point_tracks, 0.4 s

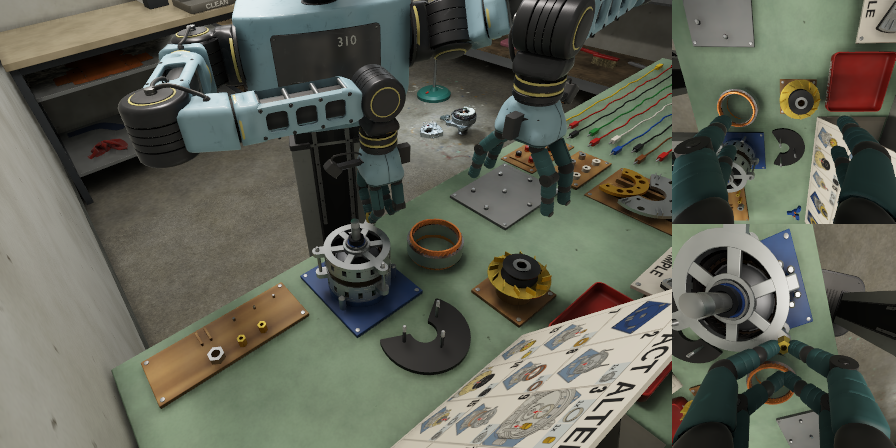R 79 -24 773, 9 75 65, -30 -60 74, 5, tips 19 -11 129, 19 11 130, -19 4 127, -19 -4 127. L 267 -62 638, 9 76 65, 59 49 -65, 110, tips 19 63 131, 19 -63 131, -19 -63 131, -19 63 132. Base. Camera 611, -9 -76 -65
0: (377.7, 151.8, 0.695)
1: (382.2, 213.9, 0.764)
2: (376.8, 205.6, 0.782)
3: (0.019, -0.011, 0.129)
4: (0.019, 0.011, 0.130)
5: (-0.019, 0.004, 0.127)
6: (-0.019, -0.004, 0.127)
10: (533.0, 105.3, 0.560)
11: (556.4, 201.3, 0.596)
12: (480.5, 163.7, 0.680)
13: (0.019, 0.063, 0.131)
14: (0.019, -0.063, 0.131)
15: (-0.019, -0.063, 0.131)
16: (-0.019, 0.063, 0.132)
base: (0.000, 0.000, 0.000)

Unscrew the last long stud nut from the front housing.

0: (368.8, 147.9, 0.705)
1: (376.7, 206.1, 0.780)
2: (365.7, 205.2, 0.785)
3: (0.019, 0.022, 0.104)
4: (0.019, -0.035, 0.084)
5: (-0.019, -0.035, 0.087)
6: (-0.019, 0.035, 0.087)
10: (532.8, 105.1, 0.561)
11: (556.2, 201.1, 0.596)
12: (480.4, 163.5, 0.680)
13: (0.019, 0.064, 0.131)
14: (0.019, -0.064, 0.131)
15: (-0.019, -0.064, 0.131)
